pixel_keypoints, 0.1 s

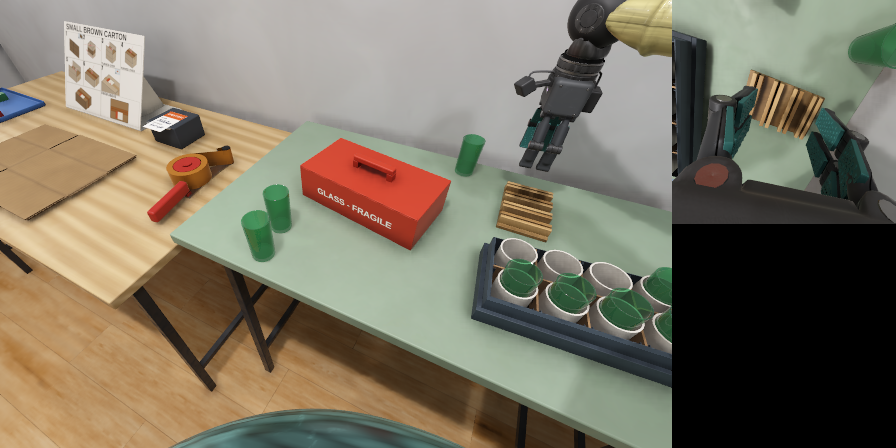R 397 -144 634, 0 72 70, 39 -64 66, 68. Base. Camera 497, 0 -71 -70

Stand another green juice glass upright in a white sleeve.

R701287568676389564677359557 B500500500
